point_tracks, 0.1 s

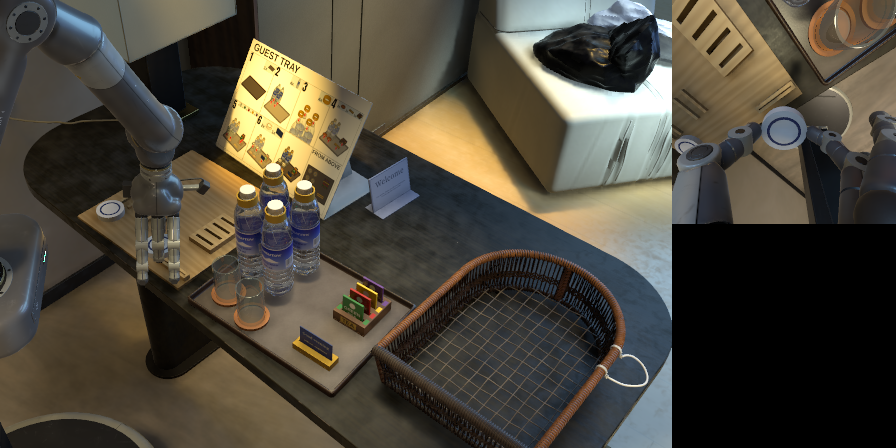R -368 34 1552, -12 76 64, 16 65 -74, 60, tips 0 -42 176, 30 113 166, 0 40 178, -30 115 165. Base. Camera 1934, 2 -75 -66
0: (156.3, 194.6, 1.475)
1: (158.4, 227.0, 1.582)
2: (158.0, 252.6, 1.523)
3: (0.000, -0.042, 0.176)
4: (0.030, 0.113, 0.166)
5: (0.000, 0.040, 0.178)
6: (-0.030, 0.115, 0.165)
base: (0.000, 0.000, 0.000)

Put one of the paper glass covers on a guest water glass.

0: (175.9, 201.5, 1.440)
1: (176.7, 237.0, 1.541)
2: (176.9, 258.5, 1.493)
3: (0.000, -0.040, 0.175)
5: (0.000, 0.037, 0.178)
